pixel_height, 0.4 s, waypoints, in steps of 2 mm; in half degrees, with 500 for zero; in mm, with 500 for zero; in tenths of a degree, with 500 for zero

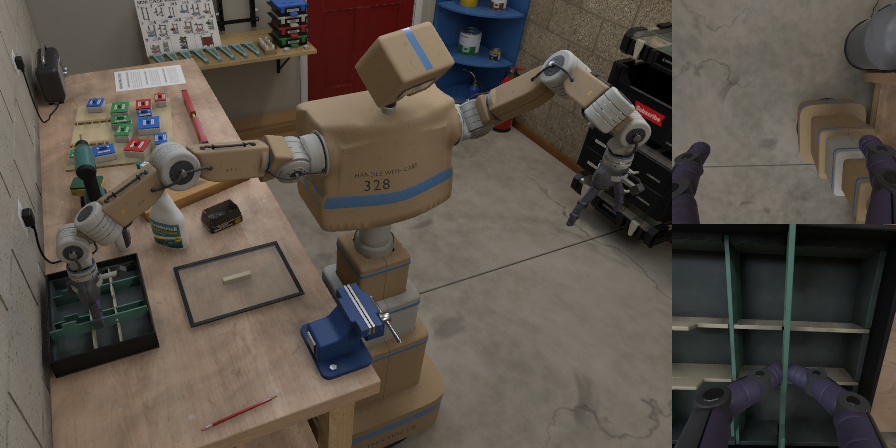R -541 1022 882, 0 100 -2, 40 -2 -92, 0, tips 0 -7 145, 0 7 145. L 652 817 1063, 0 100 0, -91 0 -41, 126, tips 0 75 146, 0 -74 147. Base. Camera 1965, 1 63 78, 100 -2 0

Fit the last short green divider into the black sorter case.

R100321466500500500501t500520489i500470481 B500500500
